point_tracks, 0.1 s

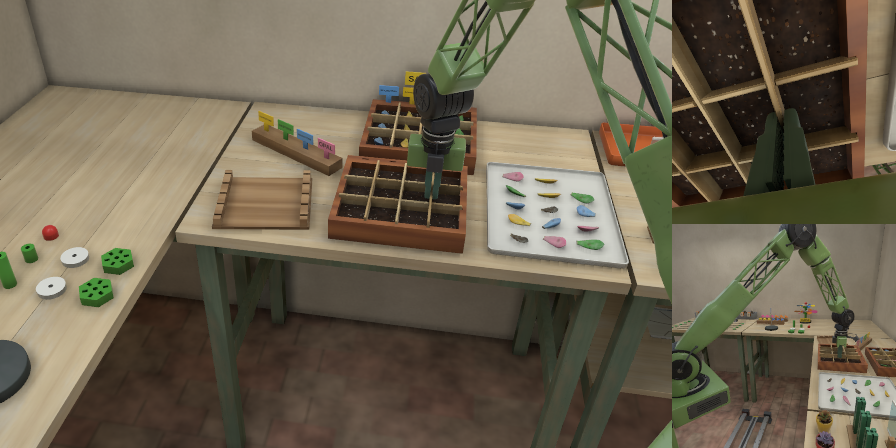R 201 -54 1387, -1 80 60, 99 11 -13, 4. Base. Camera 831, 1 -80 -60
0: (435.6, 148.4, 1.315)
1: (424.1, 196.8, 1.389)
2: (435.6, 198.1, 1.386)
base: (0.000, 0.000, 0.000)

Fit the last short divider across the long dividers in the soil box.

0: (435.3, 151.4, 1.319)
1: (424.8, 199.7, 1.393)
2: (434.3, 200.7, 1.390)
